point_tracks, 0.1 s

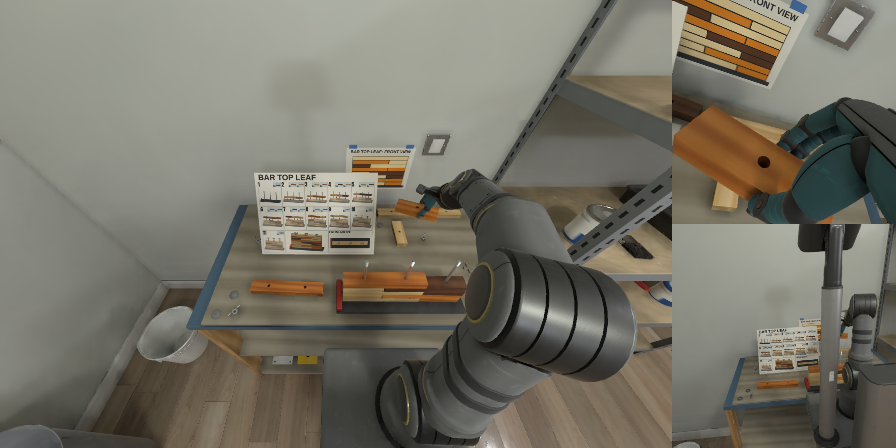R 253 -43 665, -28 56 78, 41 -67 62, 34, tips 13 15 105, 17 62 105, 3 62 105. Base. Head 0 47. Camera 713, 0 -68 -73
0: (447.5, 180.1, 0.571)
1: (418.5, 214.4, 0.648)
2: (421.7, 203.0, 0.682)
3: (0.013, 0.015, 0.105)
4: (0.017, 0.062, 0.105)
5: (0.003, 0.062, 0.105)
base: (0.000, 0.000, 0.000)
head: (0.000, 0.819)

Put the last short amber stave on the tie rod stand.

0: (471.5, 190.5, 0.540)
1: (439.8, 225.8, 0.616)
2: (438.4, 215.7, 0.642)
3: (0.015, 0.037, 0.099)
4: (0.017, 0.047, 0.101)
5: (0.003, 0.055, 0.103)
